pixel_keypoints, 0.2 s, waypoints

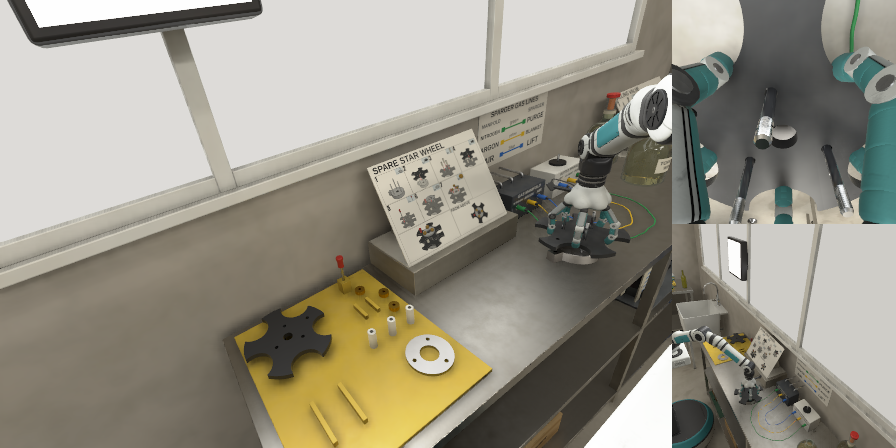R 709 20 958, 16 87 47, 92 3 -38, 123, tips 0 -72 147, 66 -23 147, 42 55 147, -40 55 147, -67 -23 147. Base. Camera 1489, -16 -86 -48

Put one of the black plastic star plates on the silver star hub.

R747461509715514506767518512t500536497i446510488m469458488r525455488l553522487 B500500500
